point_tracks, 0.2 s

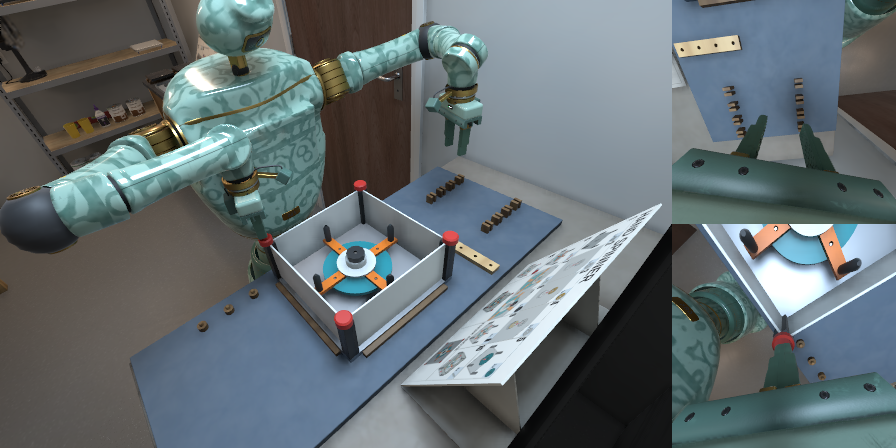R -165 19 754, 14 75 65, 31 59 -75, 0. L 302 -199 867, 13 75 65, -31 -59 75, 46. Base. Camera 1452, -13 -75 -65
0: (243.3, 186.9, 0.677)
1: (259.6, 228.8, 0.762)
2: (261.0, 234.3, 0.747)
10: (459.2, 97.8, 0.789)
11: (447.1, 139.3, 0.891)
12: (462.1, 150.2, 0.842)
base: (0.000, 0.000, 0.000)

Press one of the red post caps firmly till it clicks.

0: (244.0, 187.3, 0.678)
1: (260.5, 229.0, 0.763)
2: (261.9, 234.8, 0.747)
10: (459.2, 97.8, 0.789)
11: (447.1, 139.3, 0.892)
12: (462.1, 150.2, 0.842)
